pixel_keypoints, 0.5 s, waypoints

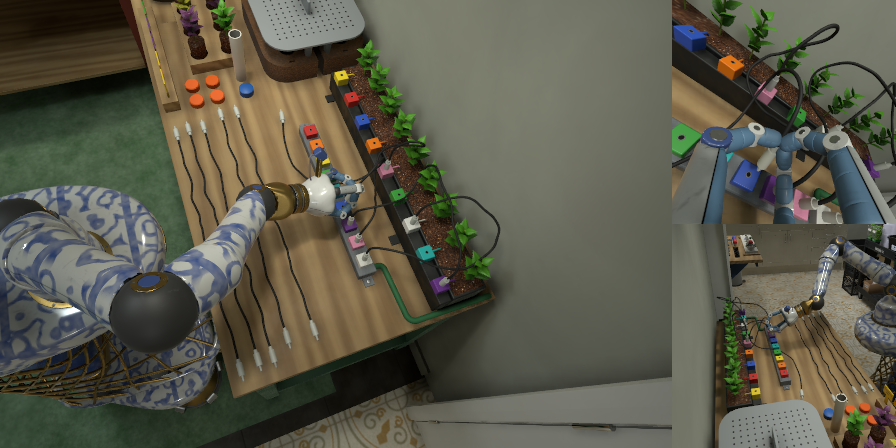R 50 -75 940, 80 -15 58, 45 79 -41, 0, tips 0 -12 132, 1 2 132, -8 5 132. Base. Camera 929, 9 -41 -90

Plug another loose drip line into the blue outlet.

R477461511519446508524456509t500510494i486491488m511494491 B500500500
